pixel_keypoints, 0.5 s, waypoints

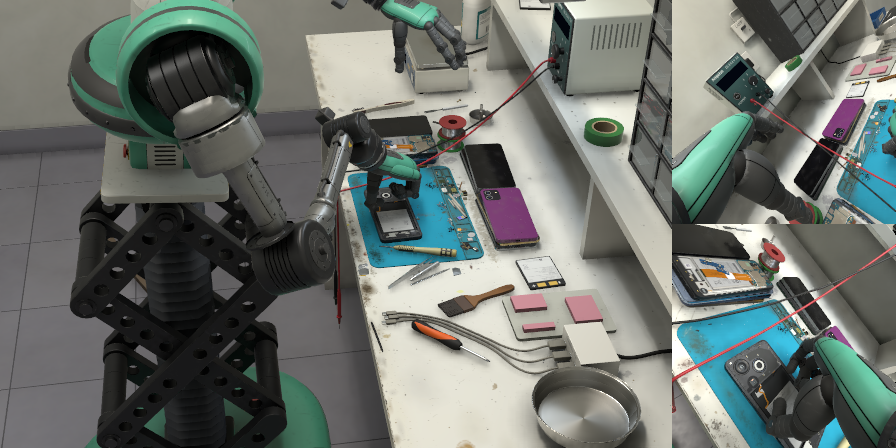R 101 -36 1959, 2 81 58, 85 -32 42, 21, tips 17 22 106, 17 72 107, 6 44 74, -10 40 66, -22 39 59. L 167 -291 1981, 28 86 43, -83 -1 55, 96, tips 15 12 123, 21 -106 124, 4 -106 125, -13 -107 122, -28 -104 102. Base. Camera 1888, -1 -81 -58

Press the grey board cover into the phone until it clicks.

R550374518536460520561455515t500500500i500500500m500500499r500500500l500500500 L573169500i500500500m500500500 B500500500
